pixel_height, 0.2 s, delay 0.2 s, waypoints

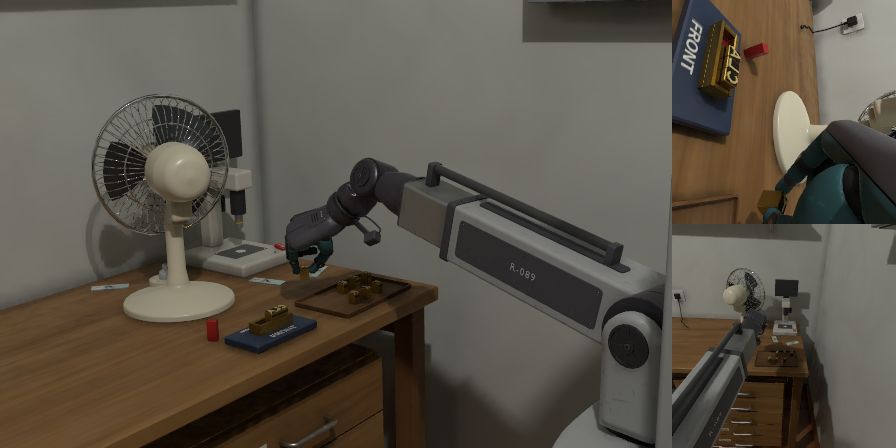R -72 476 1583, -11 84 53, -98 -2 -18, 0, tips 15 35 121, 16 63 122, 7 34 79, -8 29 71, -17 31 63. Camera 557, -1 24 97, 100 3 0

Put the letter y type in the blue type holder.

R288265101502532504501t500503499i500497499m500500500r500500499l501500501
